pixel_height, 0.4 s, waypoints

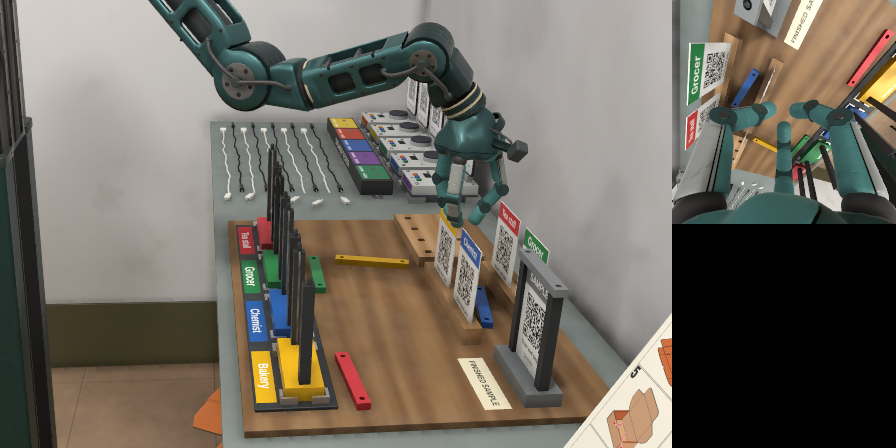R 202 426 1150, 0 100 -1, -100 0 -9, 19, tips 0 -20 151, 14 8 150, -14 8 150. Base. Camera 633, 2 36 93, 100 -5 0

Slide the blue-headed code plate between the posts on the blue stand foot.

R465257128501493499510t500497501i505503502m495503502 B500500500
